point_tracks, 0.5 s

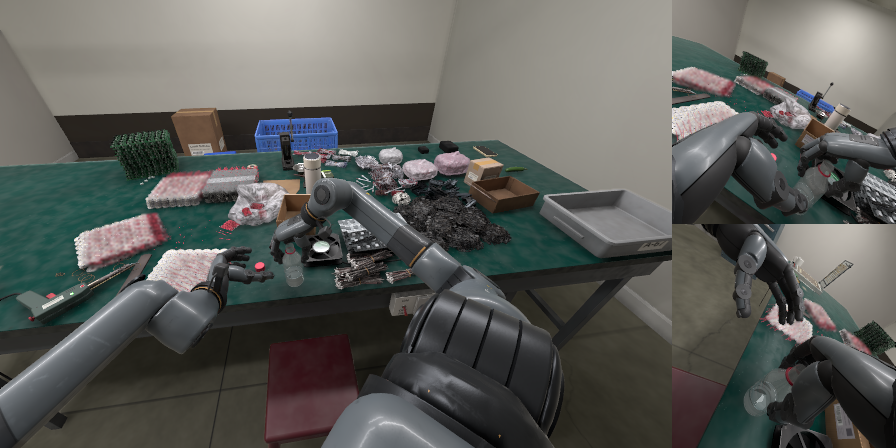R -118 91 710, -1 80 60, -100 -6 7, 41, tips 17 17 123, 26 76 124, 6 73 124, -14 43 56. L -188 95 621, 61 0 79, 72 42 -55, 79, tips 17 1 123, 28 -94 125, 6 -95 125, -17 -95 121. Camera 1336, 0 -80 -60
0: (286.6, 221.0, 0.638)
1: (302.4, 257.7, 0.708)
2: (280.0, 256.1, 0.712)
3: (0.017, 0.017, 0.123)
4: (0.026, 0.076, 0.124)
5: (0.006, 0.073, 0.124)
6: (-0.014, 0.043, 0.056)
10: (203.3, 271.0, 0.526)
11: (266.9, 274.9, 0.594)
12: (243.6, 253.3, 0.649)
13: (0.017, 0.001, 0.123)
14: (0.028, -0.094, 0.125)
15: (0.006, -0.095, 0.125)
16: (-0.017, -0.095, 0.121)

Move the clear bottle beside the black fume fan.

0: (286.6, 221.4, 0.639)
1: (303.7, 258.0, 0.709)
2: (278.9, 256.3, 0.713)
3: (0.017, 0.014, 0.124)
4: (0.026, 0.080, 0.125)
5: (0.006, 0.077, 0.124)
6: (-0.013, 0.043, 0.056)
10: (203.3, 270.9, 0.527)
11: (264.3, 272.5, 0.600)
12: (245.7, 255.2, 0.644)
13: (0.017, -0.009, 0.124)
14: (0.028, -0.087, 0.125)
15: (0.006, -0.091, 0.125)
16: (-0.017, -0.091, 0.121)
